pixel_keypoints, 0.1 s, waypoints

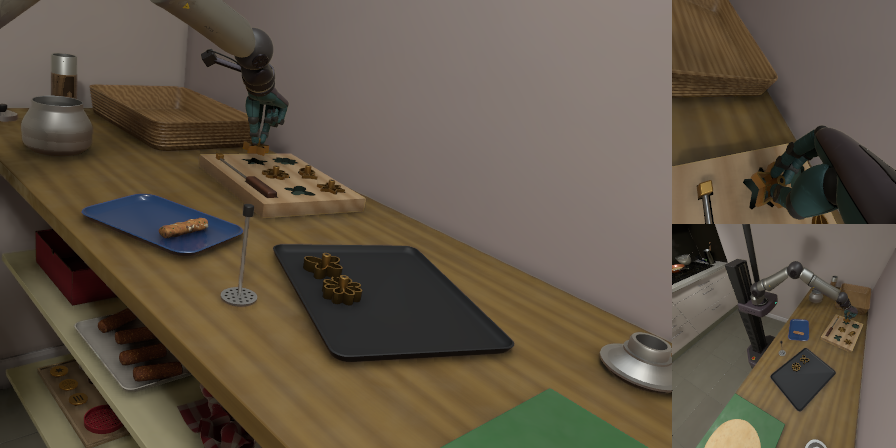R -172 -189 1389, -14 90 41, 25 -37 90, 5, tips 15 36 124, 24 55 125, 7 56 126, -10 42 56, -22 42 51. Base. Camera 412, 15 -93 -34

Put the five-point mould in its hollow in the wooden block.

R425296507419377509422374504t500512496i499496499m499493497r500500500l500500500 B500501500
